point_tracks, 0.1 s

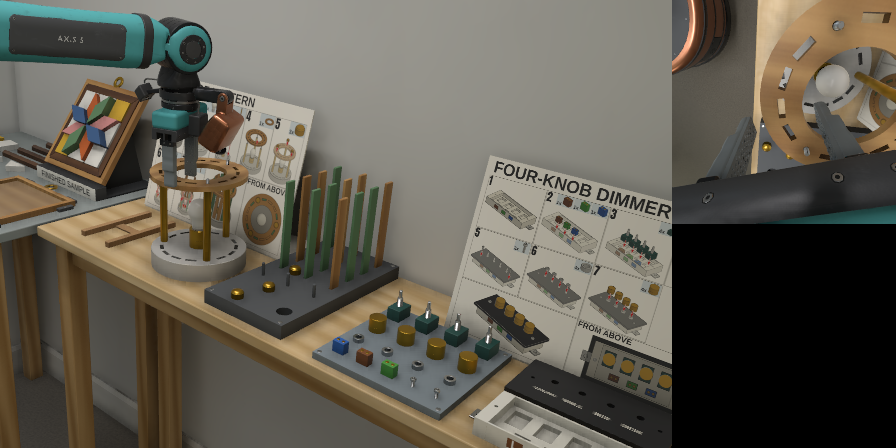R -273 -87 1331, -7 93 36, 32 -32 89, 60. Camera 619, 7 -93 -36
0: (179.4, 106.1, 1.287)
1: (168.1, 179.5, 1.295)
2: (190.9, 167.4, 1.366)

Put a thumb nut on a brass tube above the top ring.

0: (180.2, 75.1, 1.266)
1: (171.7, 150.4, 1.273)
2: (188.8, 138.7, 1.347)
